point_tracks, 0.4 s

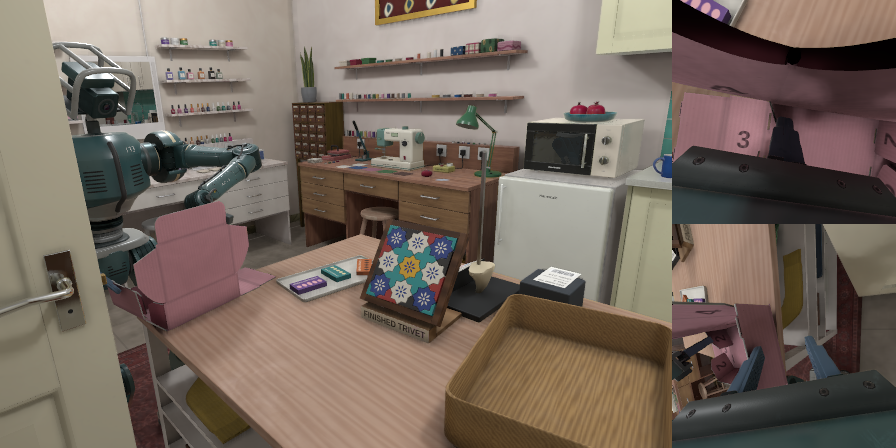R -543 181 1046, 60 69 41, -49 72 -48, 57. L -319 134 1259, 33 95 0, -66 23 -72, 0. Base. Camera 557, -4 -96 -29
0: (60.1, 267.1, 0.997)
1: (115.9, 287.0, 1.065)
2: (91.3, 313.6, 1.027)
10: (207.9, 230.3, 1.258)
11: (218.9, 271.5, 1.251)
12: (224.8, 269.4, 1.266)
base: (0.000, 0.000, 0.000)

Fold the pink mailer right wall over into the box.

0: (83.3, 261.0, 1.022)
1: (140.3, 274.4, 1.095)
2: (114.4, 307.2, 1.054)
10: (209.5, 235.9, 1.263)
11: (219.9, 277.1, 1.259)
12: (225.9, 274.9, 1.273)
